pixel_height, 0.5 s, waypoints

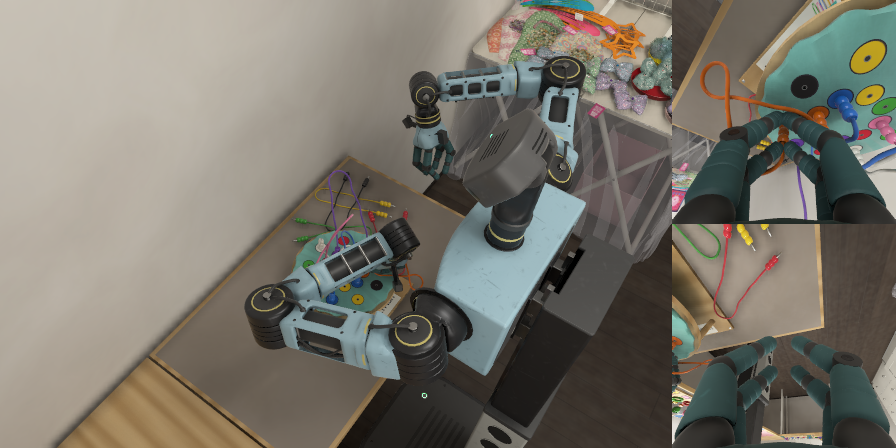R 254 1134 1054, 21 94 -27, 78 0 63, 14, tips 18 -15 131, 19 15 131, -19 15 131, -19 -15 131. L 117 1206 821, -7 93 37, -98 0 -18, 0, tips 18 4 132, 19 -7 133, -19 -7 130, -19 7 131. Base. Camera 1360, 0 79 61, 100 0 0

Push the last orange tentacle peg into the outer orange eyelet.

R434169227501499500501t500500500i500500499m500500499r500500499 L382263150496500500501t500487494i500521489m500518492r500480491 B500500500
